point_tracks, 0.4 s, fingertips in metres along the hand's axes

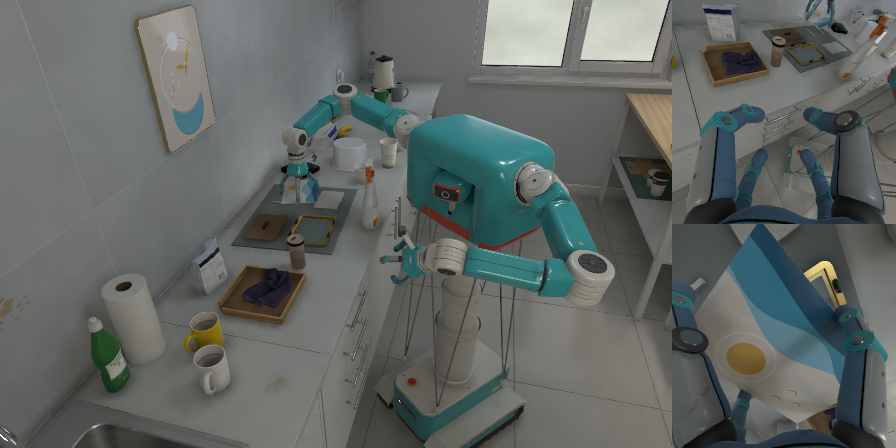R -137 -124 1817, 4 85 53, 2 53 -85, 126, tips 0 -97 106, 73 0 122, 0 99 106, -66 0 123. L 157 103 1262, -45 14 88, 12 -97 21, 59, tips 0 37 123, 36 0 123, 0 -36 123, -36 0 123. Base. Camera 1852, -5 -85 -53
0: (295.9, 161.0, 1.753)
1: (299.5, 181.2, 1.879)
2: (297.8, 199.6, 1.755)
3 thumb: (0.000, -0.097, 0.106)
4 index: (0.073, 0.000, 0.122)
5 middle: (0.000, 0.099, 0.106)
6 ring: (-0.066, 0.000, 0.123)
10: (423.0, 259.0, 1.156)
11: (396.3, 247.4, 1.270)
12: (393.6, 277.4, 1.254)
13 thumb: (0.000, 0.037, 0.123)
14 index: (0.036, 0.000, 0.123)
15 middle: (0.000, -0.036, 0.123)
16 ring: (-0.036, 0.000, 0.123)
base: (0.000, 0.000, 0.000)

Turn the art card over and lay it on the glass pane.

0: (304.7, 171.2, 1.671)
1: (305.8, 191.7, 1.797)
2: (308.6, 211.5, 1.674)
3 thumb: (0.000, -0.098, 0.105)
4 index: (0.058, 0.000, 0.126)
5 middle: (0.000, 0.098, 0.106)
6 ring: (-0.050, 0.000, 0.126)
10: (401.2, 270.5, 1.218)
11: (380.8, 247.3, 1.325)
12: (370.8, 274.7, 1.322)
13 thumb: (0.000, 0.037, 0.124)
14 index: (0.037, 0.000, 0.124)
15 middle: (0.000, -0.037, 0.124)
16 ring: (-0.037, 0.000, 0.124)
